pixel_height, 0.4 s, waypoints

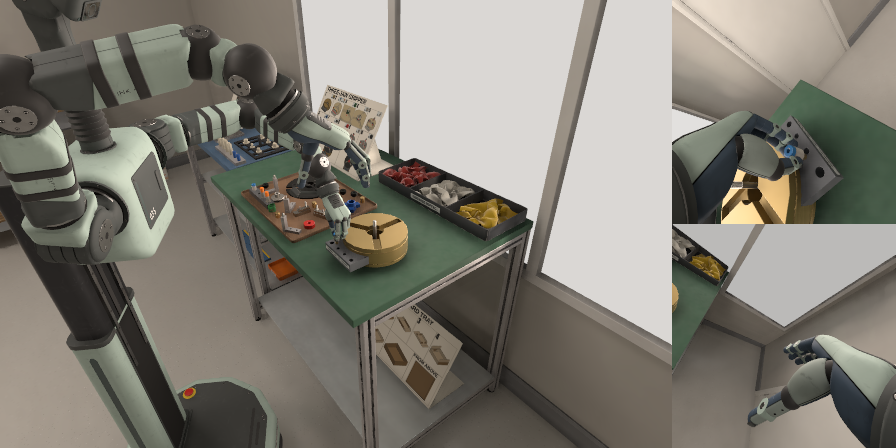R -28 304 601, 0 100 0, 100 0 6, 81, tips 13 -10 103, 18 89 104, 3 89 105, -11 90 102. L -46 674 982, 0 100 -1, -53 1 85, 8, tips 12 -25 104, 20 -46 106, 5 -44 104, -9 -36 47. Base. Camera 762, -4 54 84, 100 7 0

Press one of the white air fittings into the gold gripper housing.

R331178458 L337237085500500499492t502490497i498510496m500501499r500500500 B500500500
